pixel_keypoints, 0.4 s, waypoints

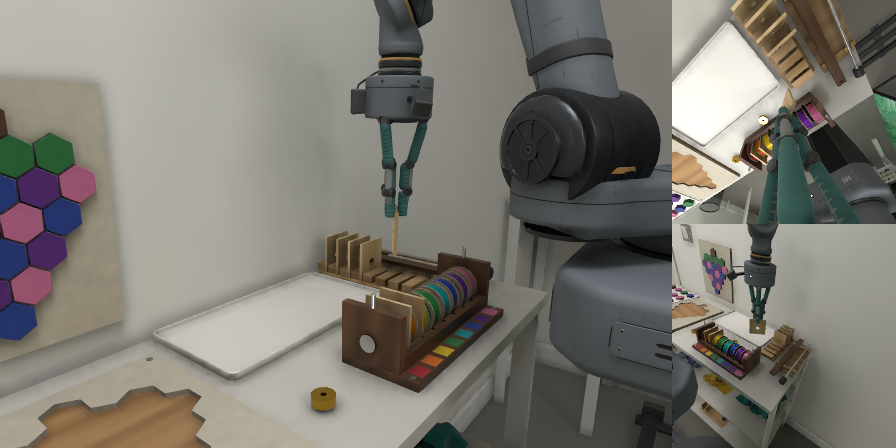R 91 -25 747, -1 97 25, 56 -20 80, 10. Base. Camera 308, 0 -97 -23

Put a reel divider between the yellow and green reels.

R573349373570482372569477377
